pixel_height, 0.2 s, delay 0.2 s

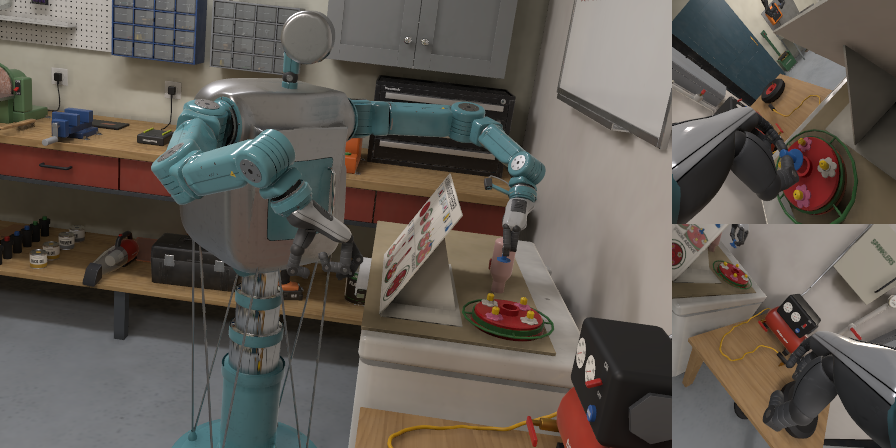R 22 420 1050, 0 100 0, 99 0 11, 26, tips 16 18 107, 16 75 108, 6 44 74. L 454 519 1562, -1 100 -3, 24 3 97, 1, tips 18 -34 106, 19 -56 109, 7 -45 63. Base. Camera 682, 3 29 96, 99 -10 0

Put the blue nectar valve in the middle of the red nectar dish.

R321280261500500500499t500500500i500500500m500500500 L510289096504486499499t500495498i501506496m500500500 B500500500
